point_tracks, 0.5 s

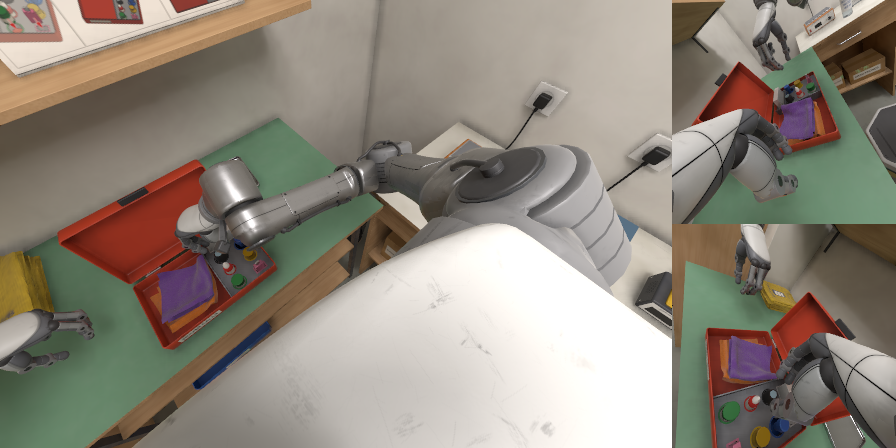R -281 52 592, -1 50 86, -100 -7 3, 30, tips 15 27 134, 26 74 135, 7 74 135, -11 43 71. L -526 240 515, -1 51 86, -48 76 -45, 30, tips 15 -27 134, 25 -74 135, 7 -74 135, -11 -43 71. Base. Head -40 60. Camera 711, 0 -50 -86
0: (186.7, 218.6, 0.489)
1: (223.1, 246.5, 0.592)
2: (201.7, 245.0, 0.593)
3: (0.015, 0.027, 0.134)
4: (0.026, 0.074, 0.135)
5: (0.007, 0.074, 0.135)
6: (-0.011, 0.043, 0.071)
10: (5.9, 335.4, 0.412)
11: (59.6, 355.7, 0.504)
12: (83.2, 331.4, 0.527)
13: (0.015, -0.027, 0.134)
14: (0.025, -0.074, 0.135)
15: (0.007, -0.074, 0.135)
16: (-0.011, -0.043, 0.071)
base: (0.000, 0.000, 0.000)
head: (-0.695, 1.040)

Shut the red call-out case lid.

0: (170.3, 196.6, 0.460)
1: (213.8, 232.8, 0.562)
2: (181.9, 222.2, 0.569)
3: (0.012, 0.013, 0.134)
4: (0.026, 0.089, 0.135)
5: (0.007, 0.089, 0.135)
10: (6.0, 335.5, 0.412)
11: (59.7, 355.8, 0.504)
12: (83.2, 331.6, 0.526)
14: (0.025, -0.073, 0.135)
